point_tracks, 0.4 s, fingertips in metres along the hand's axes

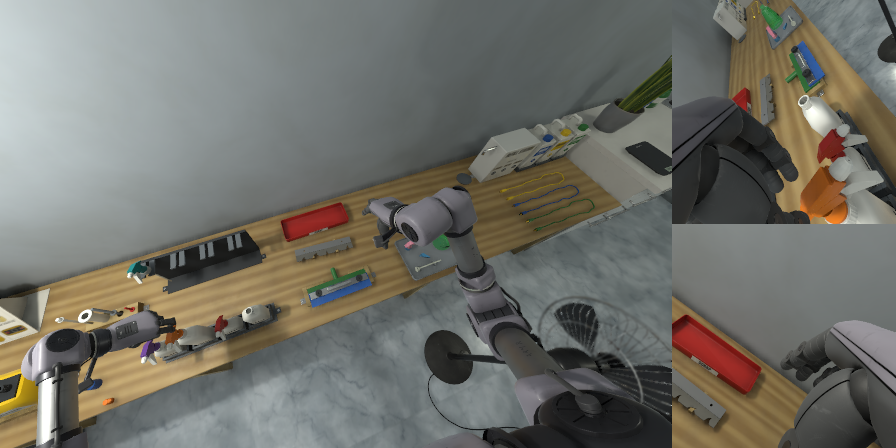R 114 10 639, 0 48 88, -35 -82 45, 96, tips 15 -12 123, 26 105 124, 5 106 125, -16 106 122, -40 102 103. L -523 327 681, -5 37 93, -88 43 -22, 24, tips 15 -25 124, 22 -65 125, 5 -64 125, -12 -42 58, -27 -39 53. Base. Camera 1040, 0 -48 -88
0: (383.0, 202.9, 0.534)
1: (384.3, 244.0, 0.613)
2: (366.6, 210.3, 0.665)
3 thumb: (0.015, -0.012, 0.123)
4 index: (0.026, 0.105, 0.124)
5 middle: (0.005, 0.106, 0.125)
6 ring: (-0.016, 0.106, 0.122)
7 little: (-0.040, 0.102, 0.103)
10: (131.9, 333.8, 0.570)
11: (155.3, 334.4, 0.676)
12: (170.6, 326.6, 0.686)
13 thumb: (0.015, -0.025, 0.124)
14 index: (0.022, -0.065, 0.125)
15 middle: (0.005, -0.064, 0.125)
16 ring: (-0.012, -0.042, 0.058)
17 little: (-0.027, -0.039, 0.053)
base: (0.000, 0.000, 0.000)

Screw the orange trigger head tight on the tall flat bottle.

0: (383.0, 203.1, 0.534)
1: (384.3, 244.2, 0.613)
2: (366.7, 210.5, 0.666)
10: (127.3, 326.9, 0.570)
11: (154.2, 339.2, 0.663)
12: (165.0, 321.1, 0.687)
13 thumb: (0.015, -0.023, 0.124)
14 index: (0.022, -0.071, 0.125)
15 middle: (0.005, -0.070, 0.125)
16 ring: (-0.012, -0.041, 0.065)
17 little: (-0.027, -0.038, 0.059)
